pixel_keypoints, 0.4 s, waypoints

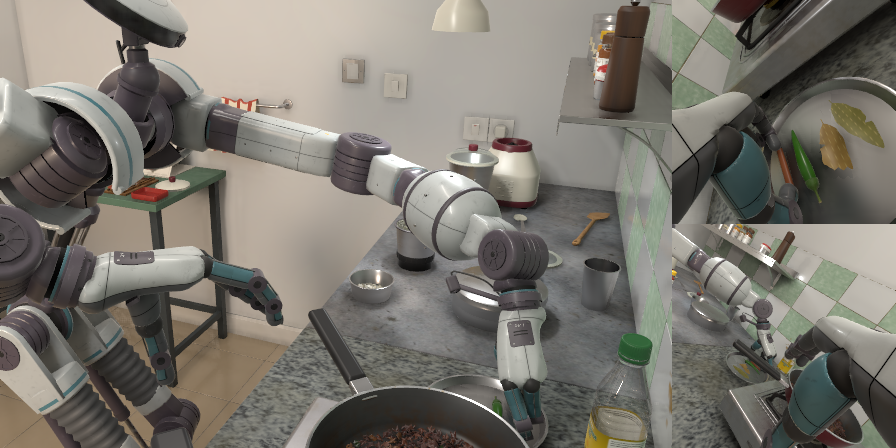R -142 136 712, 44 78 45, 85 -52 8, 119, tips 21 -14 152, 30 130 154, 6 130 155. L 283 300 924, 18 92 35, 12 -37 92, 31, tips 23 -23 138, 24 -93 138, 8 -54 85. Base. Camera 1523, 1 -93 -36

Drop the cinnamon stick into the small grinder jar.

R322557500t500500500i500500500m500500500 L676639501679730494684751509t500496499i501504499m500500498 B500500500
